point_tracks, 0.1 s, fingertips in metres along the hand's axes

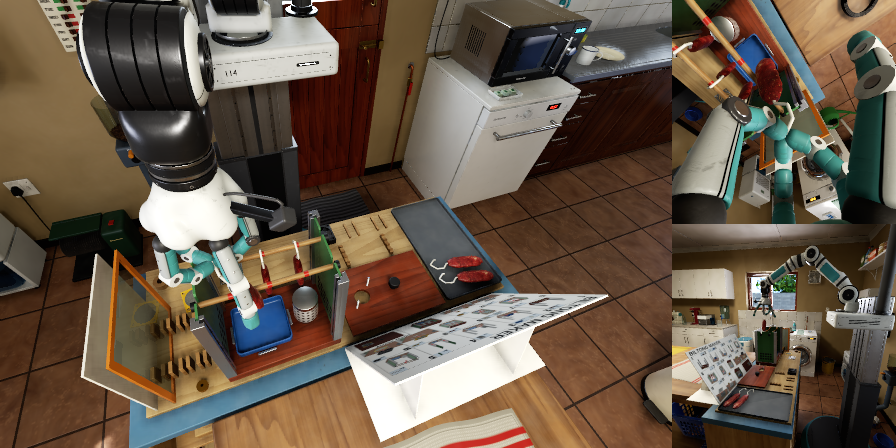R -158 55 417, -9 69 71, -92 22 -33, 1, tips 0 -9 132, 89 -29 145, 6 7 132, -5 6 132, -95 -31 143. Base. Camera 757, 4 -65 -76
0: (191.6, 195.2, 0.332)
1: (221.0, 263.3, 0.421)
2: (203.9, 267.5, 0.414)
3 thumb: (0.000, -0.009, 0.132)
4 index: (0.089, -0.029, 0.145)
5 middle: (0.006, 0.007, 0.132)
6 ring: (-0.005, 0.006, 0.132)
7 little: (-0.095, -0.031, 0.143)
base: (0.000, 0.000, 0.000)

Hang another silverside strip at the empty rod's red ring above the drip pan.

0: (203.6, 222.7, 0.366)
1: (228.2, 280.5, 0.455)
2: (213.3, 284.5, 0.448)
3 thumb: (0.000, -0.004, 0.129)
5 middle: (0.005, 0.004, 0.130)
6 ring: (-0.004, 0.004, 0.130)
7 little: (-0.100, -0.033, 0.140)
